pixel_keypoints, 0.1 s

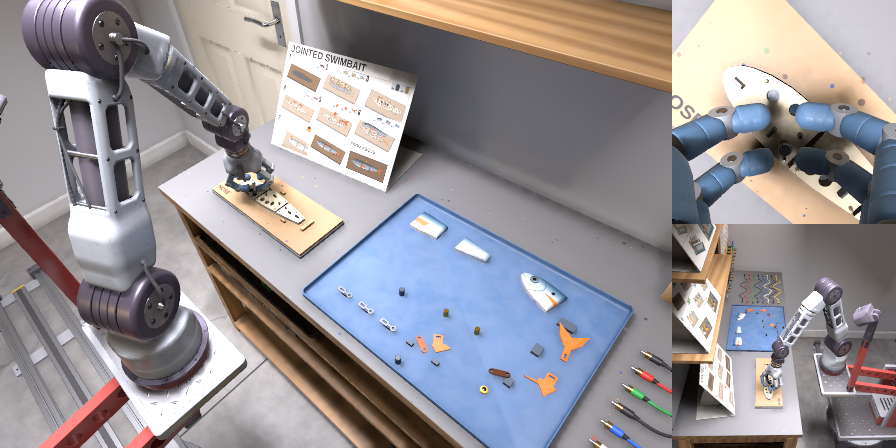R -218 -105 1189, 9 48 87, 100 -6 -7, 16, tips 19 -16 131, 18 16 131, -18 16 131, -18 -16 130. Base. Camera 806, -9 -69 -72

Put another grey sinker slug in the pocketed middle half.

R405390485409434486425432485t500500500i500501500m500501500r500499500
